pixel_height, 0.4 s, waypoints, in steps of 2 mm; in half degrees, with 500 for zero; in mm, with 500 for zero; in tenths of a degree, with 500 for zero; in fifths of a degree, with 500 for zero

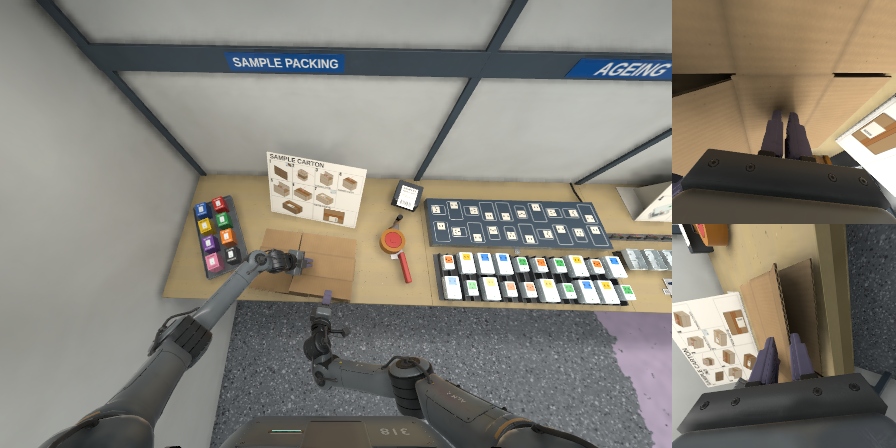R -32 934 84, 13 60 79, -9 80 -59, 21. L -118 966 227, 46 87 19, 15 -29 95, 10. Base. Head 0 67. Camera 1800, 0 92 39, 100 0 0

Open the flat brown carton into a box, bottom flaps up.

R327292430498500501479 L308263414499500501501 B500500500
